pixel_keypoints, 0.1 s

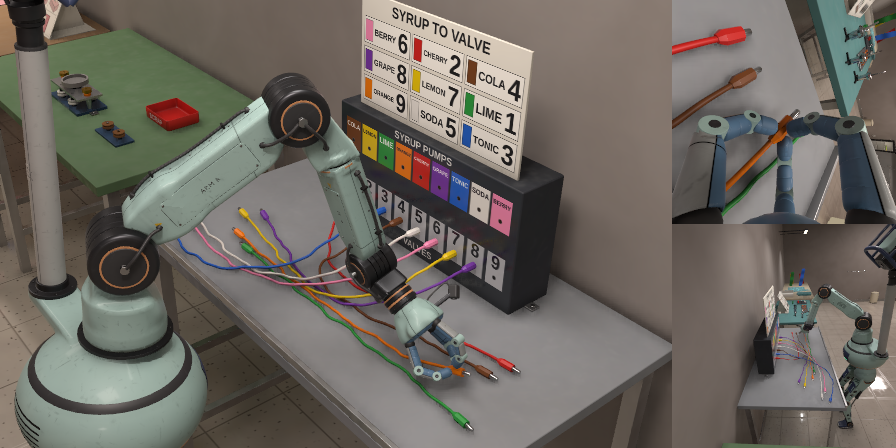R 219 266 1589, 61 77 -16, -36 10 -93, 13, tips 0 -16 132, 11 6 131, -13 8 132. Base. Camera 1101, 0 -85 -52

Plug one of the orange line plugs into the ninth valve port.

R574628496621697493619701500t500506497i497498499m508492494 B500500500
